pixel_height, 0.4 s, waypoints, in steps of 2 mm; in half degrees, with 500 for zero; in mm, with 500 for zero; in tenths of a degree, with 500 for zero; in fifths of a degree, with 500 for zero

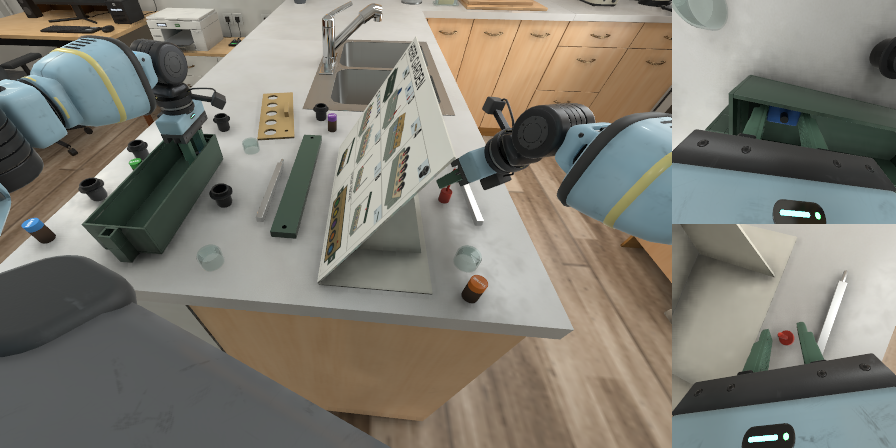R 238 369 470, -28 81 52, 89 1 46, 36. L -322 391 575, 1 100 -1, -10 -1 -100, 39. Base. Head 26 47. Camera 1342, 0 73 68, 100 0 0

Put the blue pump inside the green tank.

R451178486500500500467 L199159474500500500511 B500500500 E499499
